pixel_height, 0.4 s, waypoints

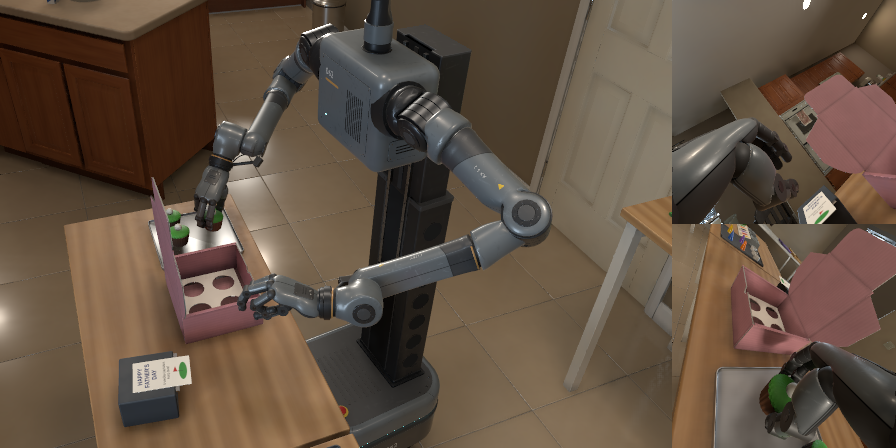R -280 1043 1389, -12 99 1, -33 -3 -94, 47, tips 17 14 123, 26 77 125, 6 77 124, -13 41 61. L -121 908 921, -77 63 1, 63 77 -3, 24, tips 17 -27 123, 25 -67 125, 6 -67 125, -13 -40 67. Base. Camera 1129, 3 60 80, 100 -5 0

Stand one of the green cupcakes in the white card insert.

R209216137500500500485t500503500i500499499m500499500r500500500 L252307220500500500501t500500500i500500500m500500500r500500501 B500500500
